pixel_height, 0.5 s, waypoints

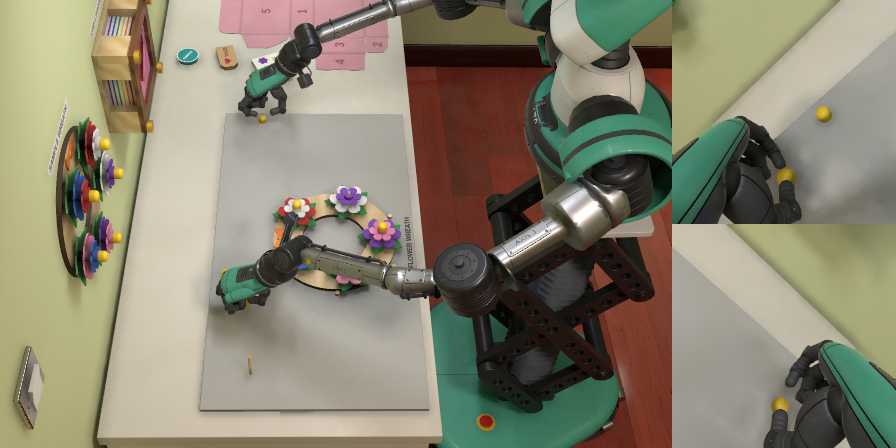R -132 1457 1533, 0 100 -2, -99 0 -15, 15, tips 17 26 106, 17 68 108, 6 43 74, -10 40 66, -22 39 60. L -146 1466 1011, 0 100 0, 99 0 -10, 6, tips 18 -31 106, 18 -60 108, 6 -43 69, -10 -40 62, -22 -40 56. Base. Camera 1491, 2 77 64, 100 -2 0

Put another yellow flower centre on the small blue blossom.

R262113030500501501501t500500500i500500500m500500500r500500500l500500500 L287279063500500500497t500499499i500503499m500500500r500500500l500500500 B500500500
